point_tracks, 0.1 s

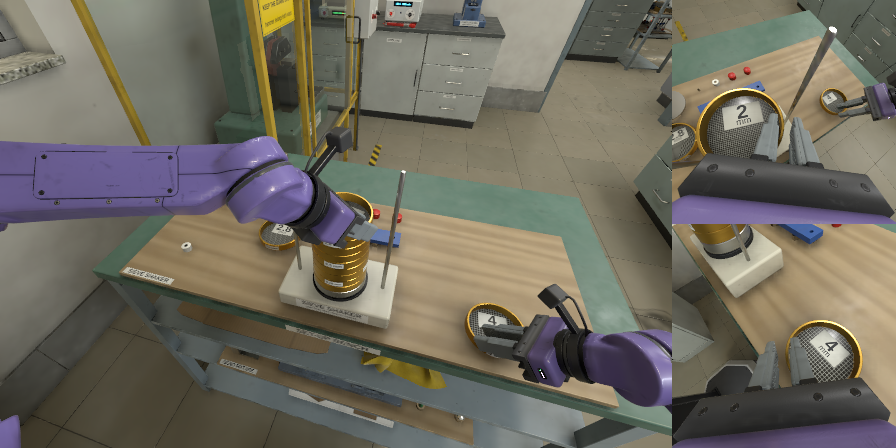R 269 202 541, -49 16 86, 72 -48 50, 20. L 39 4 481, 58 23 78, 57 57 -59, 20. Base. Camera 1434, 0 -72 -69
0: (563.3, 350.6, 0.439)
1: (481.3, 344.6, 0.531)
2: (491.7, 329.6, 0.551)
10: (310.9, 204.3, 0.387)
11: (368.0, 233.1, 0.469)
12: (352.4, 218.5, 0.492)
base: (0.000, 0.000, 0.000)

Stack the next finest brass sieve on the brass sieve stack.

10: (309.6, 200.5, 0.382)
11: (367.4, 230.2, 0.464)
12: (351.8, 215.6, 0.487)
